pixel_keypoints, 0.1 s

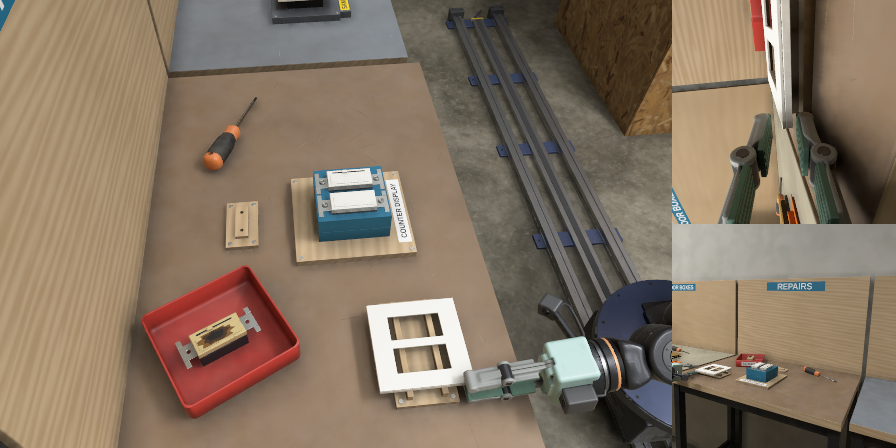R 174 198 705, -98 19 7, 17 61 77, 20. Base. Camera 700, 0 -63 -77

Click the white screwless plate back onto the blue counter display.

R738716501641728498639748498
